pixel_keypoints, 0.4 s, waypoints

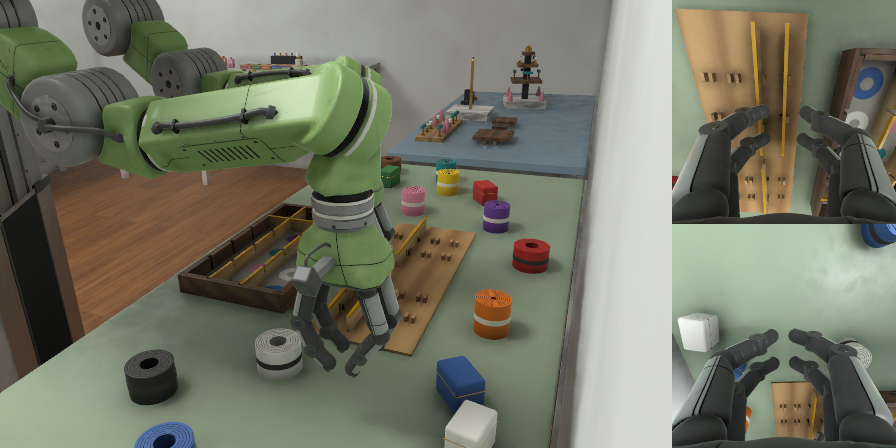R 12 135 609, 3 93 37, -91 -12 39, 10, tips 19 -13 146, 18 13 146, -18 13 146, -18 -14 146. L 25 55 865, 3 93 38, -92 -12 38, 32, tips 18 24 146, 18 -24 147, -18 -24 146, -18 24 146. Base. Camera 439, -3 -93 -38

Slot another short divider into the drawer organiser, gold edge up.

R507535500525693499495683502t500501500i500499500m500500500r500500500 L514459510503567507529573511t500494500i500507500m500506500r500495500 B500500500
